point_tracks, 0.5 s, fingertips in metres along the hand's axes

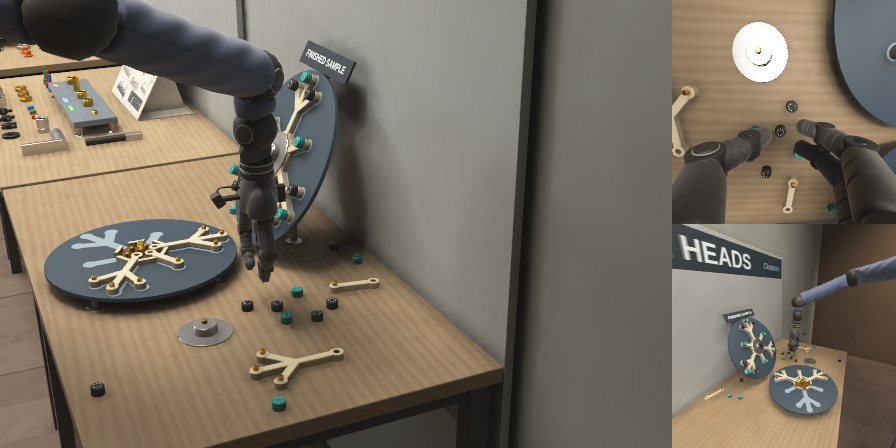R -139 74 1700, 0 91 42, -31 -40 86, 30, tips 0 -27 176, 15 26 178, -15 25 178. Base. Camera 822, -2 -92 -39
0: (257.3, 203.4, 1.649)
1: (263.1, 269.0, 1.679)
2: (256.6, 257.0, 1.722)
3 thumb: (0.000, -0.027, 0.176)
4 index: (0.015, 0.026, 0.178)
5 middle: (-0.015, 0.025, 0.178)
base: (0.000, 0.000, 0.000)

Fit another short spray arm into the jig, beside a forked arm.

0: (324.3, 197.1, 1.701)
1: (328.8, 261.0, 1.729)
2: (321.4, 249.6, 1.773)
base: (0.000, 0.000, -0.001)
